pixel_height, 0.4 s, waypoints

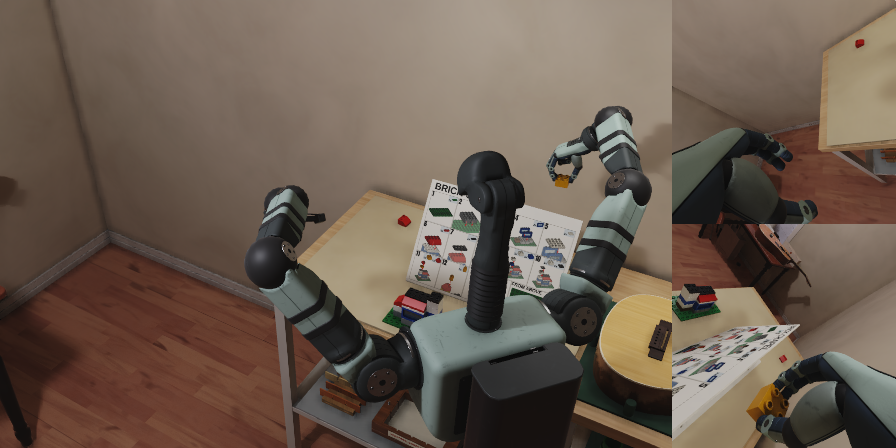R 562 974 1558, 1 100 0, -90 0 43, 26, tips 13 19 104, 20 58 105, 5 58 105, -9 36 47. L -144 1003 1335, -1 100 0, 23 0 -97, 45, tips 13 -11 104, 20 -68 105, 5 -68 105, -8 -34 55. Base. Camera 1335, -1 58 81, 100 2 0

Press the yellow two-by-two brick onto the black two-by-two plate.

R523188356500448500485t503530489i498484495m499484494r500500500 L283242332500500500501t500501500i500500500m500500500r500500500 B500500500
